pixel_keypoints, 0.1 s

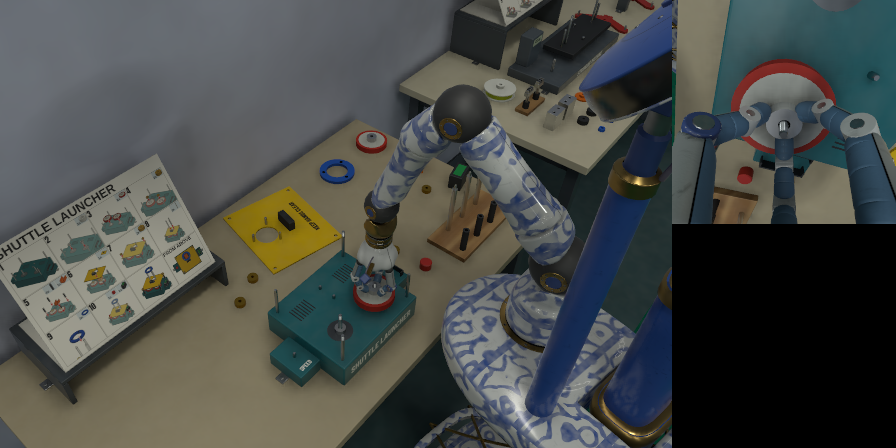R 91 145 1519, -2 73 68, -64 -53 55, 25, tips 0 -21 146, 18 9 147, -17 10 146. Base. Camera 2022, 0 -71 -70

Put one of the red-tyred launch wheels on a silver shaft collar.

R541537500542596503533584497t500508497i490494495m509496496 B500500500
